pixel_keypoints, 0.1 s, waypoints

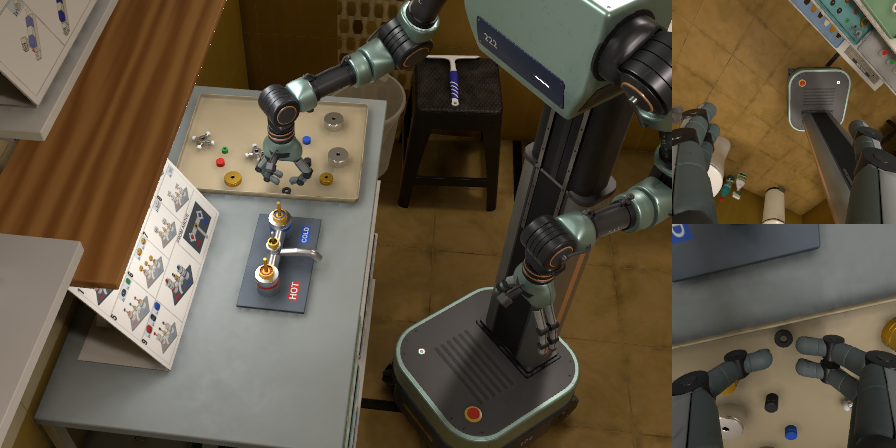R -117 -98 1868, 1 65 76, -96 -20 18, 20, tips 0 -19 130, 12 18 130, -12 18 130. L 359 179 1523, 0 63 77, -48 -68 56, 126, tips 0 75 145, 12 -74 147, -12 -74 147. Base. Camera 2244, -1 -65 -76

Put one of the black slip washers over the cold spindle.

R446384503455441503442437502t500500500i500500500m500500500 L697584500662597500709681500 B500499500
